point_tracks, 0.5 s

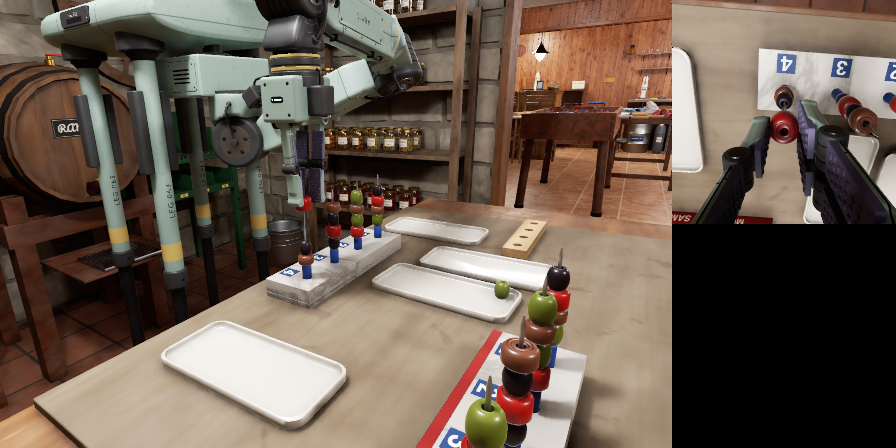R -46 -46 573, 3 96 29, 51 -26 82, 20. Base. Camera 291, -3 -96 -29
0: (296.4, 98.5, 0.538)
1: (292.8, 192.8, 0.556)
2: (309.8, 187.0, 0.589)
base: (0.000, 0.000, 0.000)

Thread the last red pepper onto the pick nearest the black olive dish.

0: (298.3, 132.8, 0.551)
1: (295.2, 223.7, 0.570)
2: (310.9, 216.7, 0.601)
